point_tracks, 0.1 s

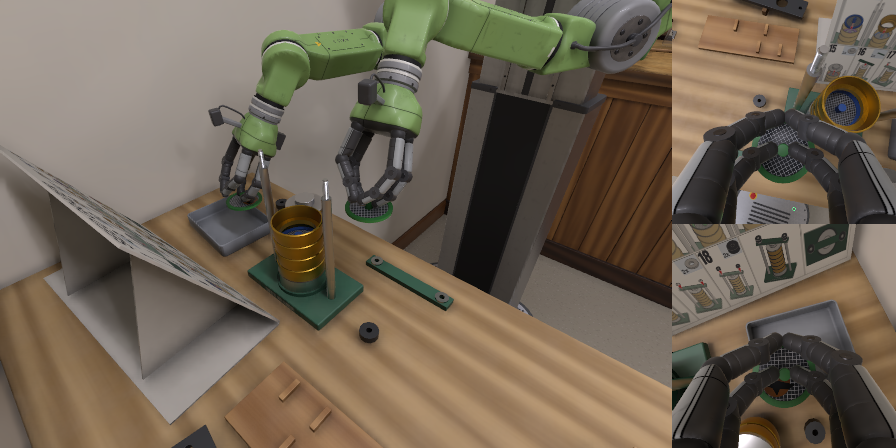R -195 -65 693, -43 84 33, -48 -52 71, 0, tips 19 -7 146, 18 6 146, -18 13 147, -18 -12 147. L 41 -40 508, -26 95 16, -84 -30 45, 0, tips 19 7 146, 18 -6 145, -18 -13 147, -18 12 147. Camera 464, -3 -80 -60
0: (256.5, 131.8, 0.654)
1: (235.3, 191.6, 0.686)
2: (232.4, 186.8, 0.700)
3: (0.019, -0.007, 0.146)
4: (0.018, 0.006, 0.146)
5: (-0.018, 0.013, 0.147)
6: (-0.018, -0.012, 0.147)
10: (387.7, 109.6, 0.489)
11: (357.6, 192.9, 0.513)
12: (369.9, 196.7, 0.503)
13: (0.019, 0.007, 0.146)
14: (0.018, -0.006, 0.145)
15: (-0.018, -0.013, 0.147)
16: (-0.018, 0.012, 0.147)

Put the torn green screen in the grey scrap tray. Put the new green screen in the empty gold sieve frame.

0: (241.9, 144.1, 0.674)
1: (220.9, 200.8, 0.707)
2: (219.0, 195.9, 0.722)
3: (0.019, -0.005, 0.145)
4: (0.018, 0.002, 0.144)
5: (-0.018, 0.005, 0.145)
6: (-0.018, -0.005, 0.144)
10: (349.9, 99.3, 0.497)
11: (317.9, 179.7, 0.525)
12: (328.3, 184.0, 0.515)
13: (0.019, 0.005, 0.146)
14: (0.018, -0.004, 0.144)
15: (-0.018, -0.007, 0.144)
16: (-0.018, 0.006, 0.145)
